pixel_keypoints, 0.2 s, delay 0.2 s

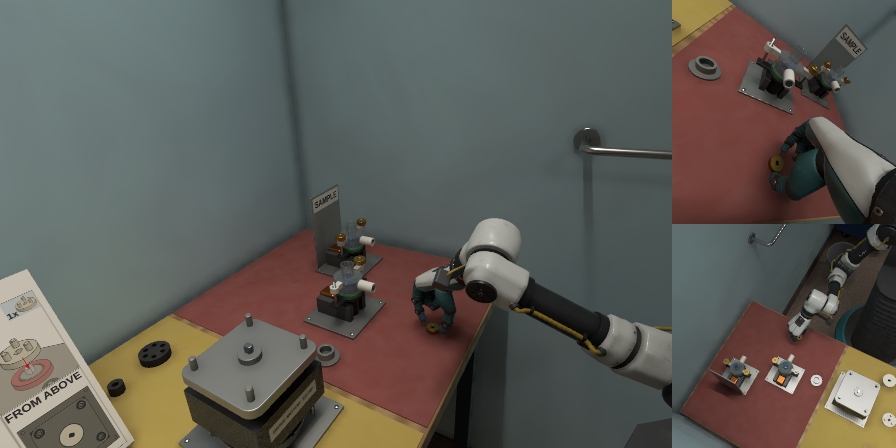R 187 188 785, 7 91 40, -60 -29 75, 21, tips 15 21 124, 15 71 125, 6 44 74, -10 40 66, -22 39 60. Base. Camera 526, -7 -91 -40

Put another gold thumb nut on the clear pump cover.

R596571506602656509588643503t500500500i500500500m500500500r500500500l500500499 B500500500
